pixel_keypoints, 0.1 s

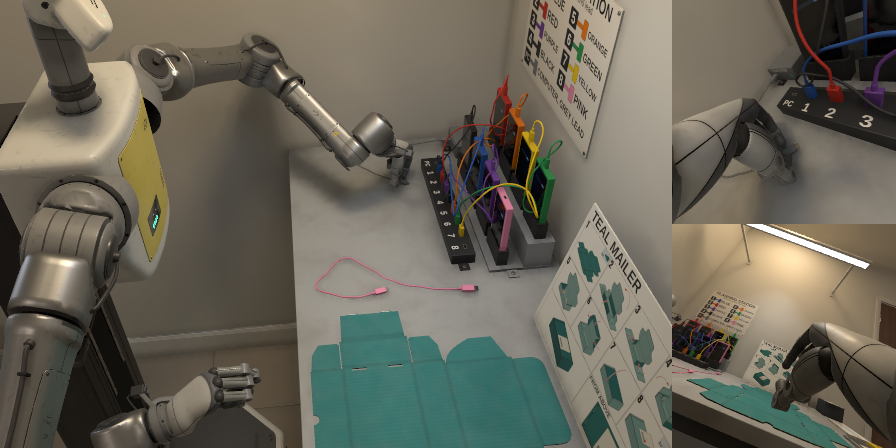R -139 277 1110, 83 6 55, 43 -70 -57, 9, tips 17 33 122, 18 68 124, 7 47 81, -11 44 71. L 169 -114 1686, 8 77 63, -47 59 -66, 7, tips 17 -34 122, 18 -67 124, 7 -47 80, -11 -43 71. Base. Camera 1025, -4 -76 -65

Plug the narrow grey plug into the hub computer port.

R352748500t500500500i500500500m500500500r500500500 L562381505561444505566435505t500501500i500500500m500500500r500500500 B500500500
